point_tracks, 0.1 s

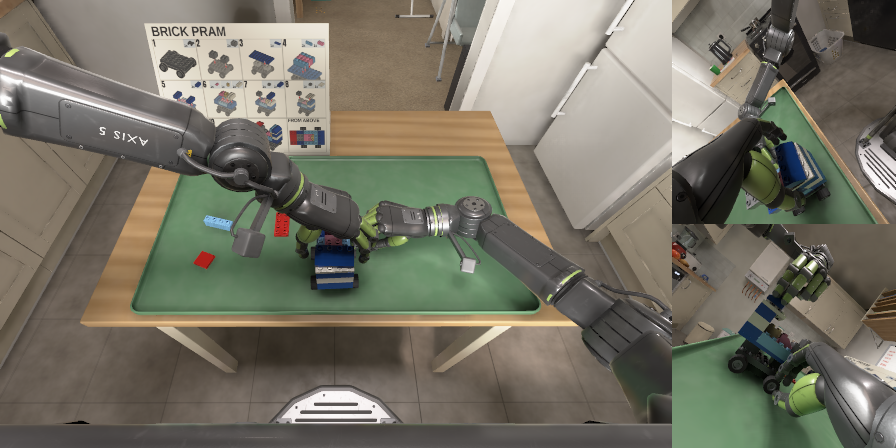R 52 42 654, -70 43 57, -71 -38 -59, 12, tips 15 33 125, 23 61 126, 6 60 125, -10 40 66, -21 39 59. L -3 46 510, 0 57 82, -100 0 0, 80, tips 15 1 124, 23 -94 125, 6 -95 125, -10 -40 66, -22 -39 59. Base. Head 0 55. Camera 594, 0 -57 -82
0: (408.4, 218.1, 0.586)
1: (365.2, 245.9, 0.664)
2: (354.8, 240.6, 0.645)
3: (0.015, 0.033, 0.125)
4: (0.023, 0.061, 0.126)
5: (0.006, 0.060, 0.125)
6: (-0.010, 0.040, 0.066)
7: (-0.021, 0.039, 0.059)
10: (332.2, 205.9, 0.412)
11: (301.8, 251.3, 0.510)
12: (364.0, 251.7, 0.510)
13: (0.015, 0.001, 0.124)
14: (0.023, -0.094, 0.125)
15: (0.006, -0.095, 0.125)
16: (-0.010, -0.040, 0.066)
17: (-0.022, -0.039, 0.059)
base: (0.000, 0.000, 0.000)
head: (0.000, 0.961)

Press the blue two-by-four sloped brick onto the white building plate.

0: (407.9, 219.6, 0.588)
1: (363.4, 246.3, 0.663)
2: (356.9, 243.1, 0.652)
3: (0.015, 0.033, 0.124)
4: (0.022, 0.052, 0.122)
6: (-0.010, 0.041, 0.066)
7: (-0.021, 0.039, 0.060)
10: (332.5, 205.8, 0.412)
11: (301.9, 251.3, 0.511)
12: (364.2, 251.6, 0.510)
13: (0.015, 0.002, 0.124)
16: (-0.010, -0.040, 0.065)
17: (-0.021, -0.039, 0.059)
head: (0.002, 0.960)
